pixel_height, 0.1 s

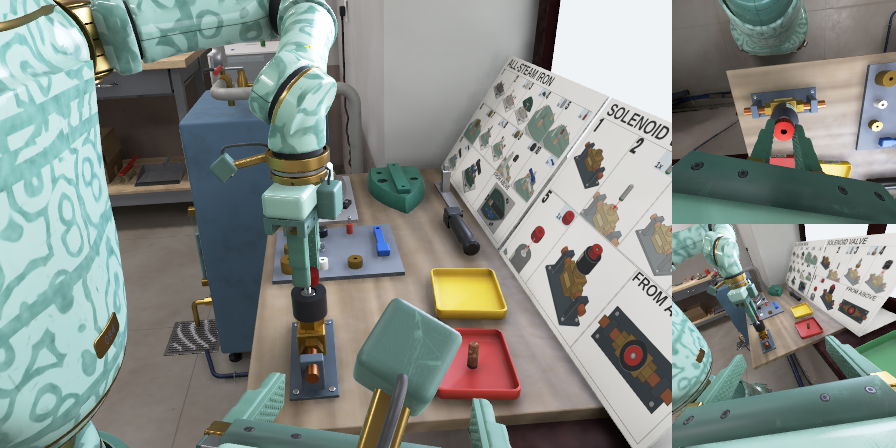R 10 229 218, 16 36 92, 98 4 -19, 110. L -52 327 537, -1 100 0, 27 1 96, 25. Camera 465, -2 45 90, 100 5 0

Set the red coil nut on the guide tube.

R372409236 L306270135500500500476
